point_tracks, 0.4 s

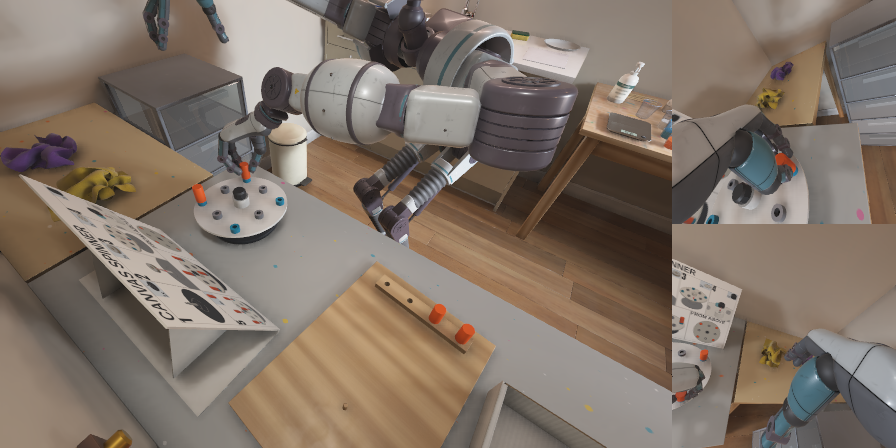R -343 -444 737, -6 69 72, -87 32 -37, 119, tips 21 -14 152, 30 130 154, 6 130 155. L -241 -155 825, -10 68 73, 99 8 6, 11, tips 21 -43 152, 34 -74 154, 7 -75 154. Camera 1405, 6 -69 -72
0: (175.6, -26.5, 0.651)
1: (220.9, 34.8, 0.763)
2: (160.1, 40.2, 0.712)
3: (0.021, -0.014, 0.152)
4: (0.030, 0.130, 0.154)
5: (0.006, 0.130, 0.155)
10: (239.3, 124.2, 0.738)
11: (250.6, 165.7, 0.826)
12: (238.9, 164.6, 0.824)
13: (0.021, -0.043, 0.152)
14: (0.034, -0.074, 0.154)
15: (0.007, -0.075, 0.154)

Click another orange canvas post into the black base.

0: (175.6, -26.4, 0.651)
1: (220.9, 34.9, 0.763)
2: (160.0, 40.3, 0.712)
10: (240.6, 131.0, 0.750)
11: (249.7, 170.8, 0.838)
12: (242.1, 170.1, 0.837)
13: (0.027, -0.081, 0.133)
14: (0.030, -0.053, 0.146)
15: (0.007, -0.055, 0.144)
